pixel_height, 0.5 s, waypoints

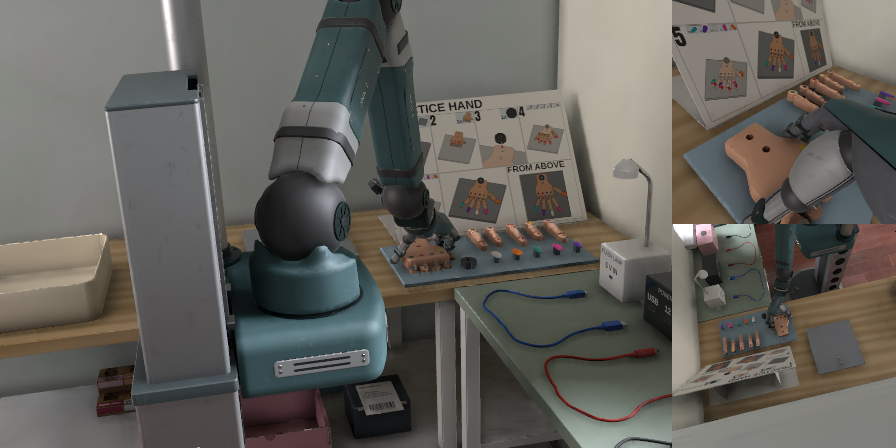R 126 563 1452, -28 84 47, 87 0 50, 95, tips 15 -8 124, 21 101 126, 4 103 125. Base. Camera 591, -2 32 95, 100 6 0

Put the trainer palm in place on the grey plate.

R418251028500500500485t500510500i500502499m500489500 B500500500
